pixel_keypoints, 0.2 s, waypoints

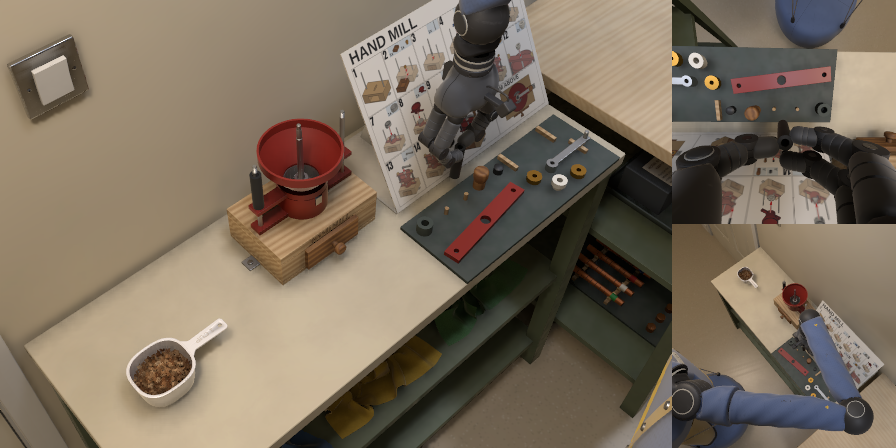R 200 -123 1346, -2 64 77, -77 48 -42, 5, tips 0 -17 159, 15 16 161, -15 6 158. Base. Camera 1095, 0 -63 -78

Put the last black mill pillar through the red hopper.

R609282478605364478594370481t500508496i500489494m500497499 B500500500
